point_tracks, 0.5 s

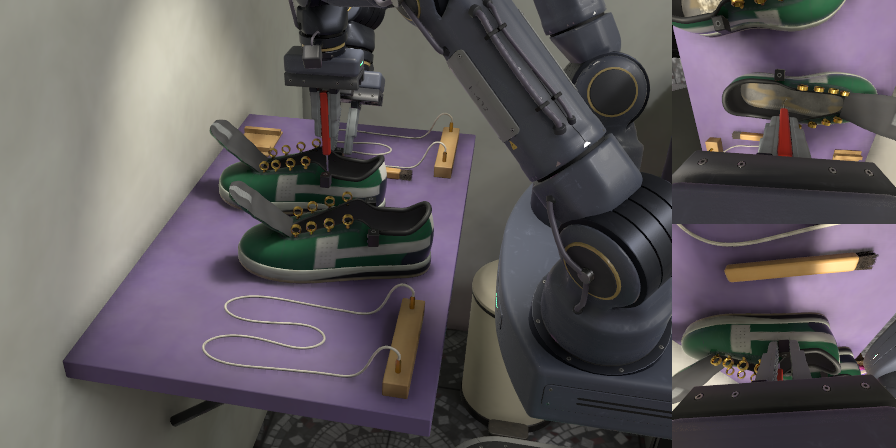R 7 -125 1246, -13 99 3, 97 13 -20, 15. L -15 -148 1191, 3 85 52, -97 -10 22, 11. Base. Camera 645, 0 -84 -54
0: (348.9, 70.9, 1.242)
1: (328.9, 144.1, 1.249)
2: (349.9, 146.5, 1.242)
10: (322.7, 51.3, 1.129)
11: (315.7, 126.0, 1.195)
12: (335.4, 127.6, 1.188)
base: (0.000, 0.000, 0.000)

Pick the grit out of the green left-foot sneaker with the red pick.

0: (349.0, 70.8, 1.242)
1: (321.5, 143.2, 1.252)
2: (357.7, 147.2, 1.240)
10: (323.2, 52.9, 1.129)
11: (317.5, 127.5, 1.195)
12: (330.1, 128.8, 1.191)
